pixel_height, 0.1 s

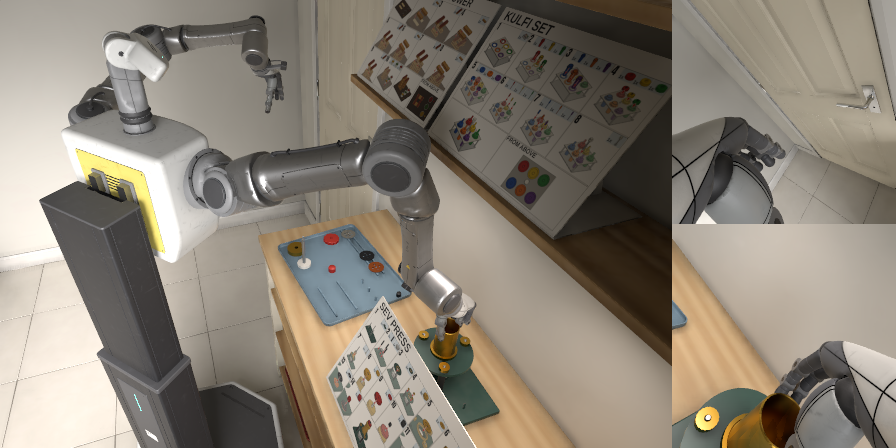R 290 896 785, 0 100 -1, 73 0 68, 53, tips 13 15 134, 26 84 136, 6 84 136, -11 47 61. L -206 595 1514, 0 100 0, -16 0 -99, 104, tips 9 10 133, 25 -112 135, 6 -113 135, -11 -113 131. Base. Camera 1083, 0 59 81, 100 -1 0

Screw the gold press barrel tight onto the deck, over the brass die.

R448327187500469499508t499497500i500505500m500506500r500498504 L274102488 B500500500
